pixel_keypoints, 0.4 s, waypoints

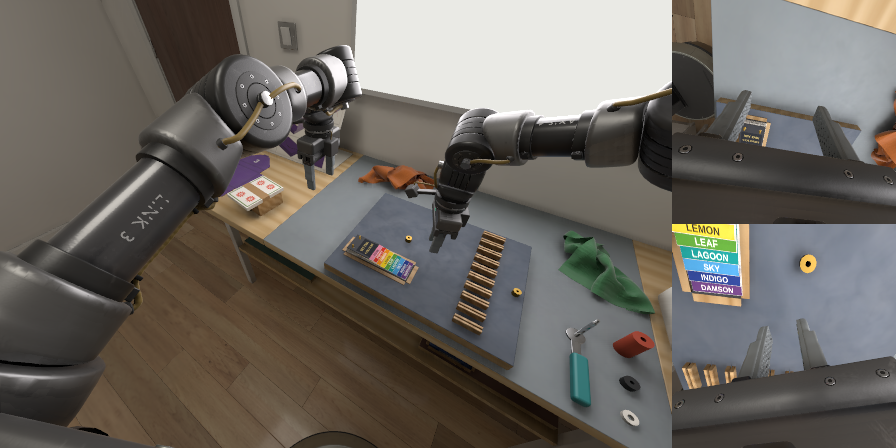R 246 47 641, 0 72 69, 24 -67 70, 30. L -40 -123 673, 0 72 69, 55 -57 60, 71. Base. Camera 1350, 0 -72 -69

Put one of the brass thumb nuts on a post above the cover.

R607468508 L478362495491416499469442492 B500500500
